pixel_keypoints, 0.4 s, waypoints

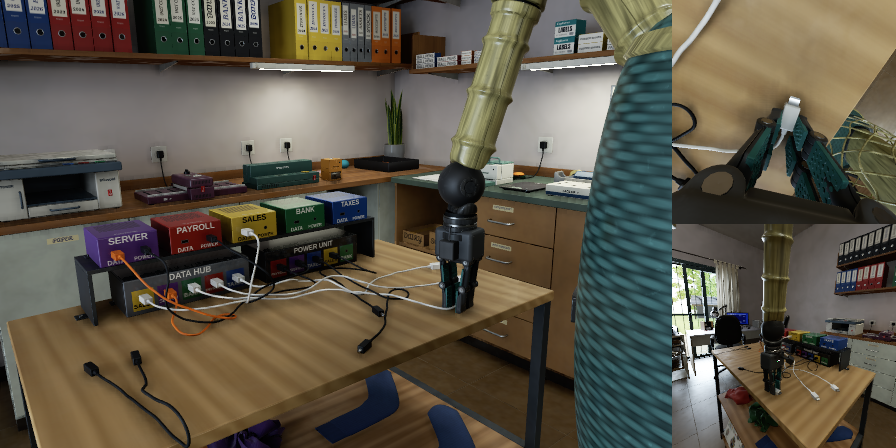R 242 150 1012, 3 97 22, 73 13 -68, 17. Base. Camera 398, -2 -97 -23

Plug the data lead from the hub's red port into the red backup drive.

R622524500610607504630615497 B500500500
